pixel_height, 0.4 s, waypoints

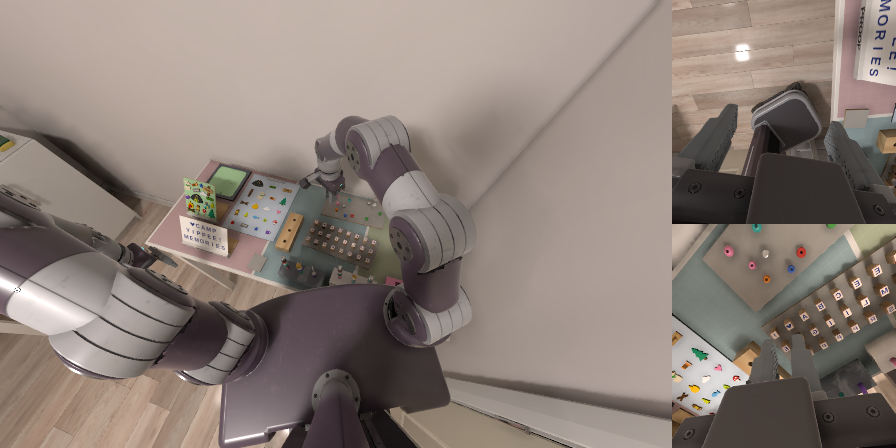R -20 676 493, 0 100 0, 69 0 -72, 18. L -487 621 183, -1 100 0, 56 0 83, 94. Base. Camera 856, 0 87 49, 100 0 0

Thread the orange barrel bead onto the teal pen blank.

R335198098501500499500 L154277235 B500500500
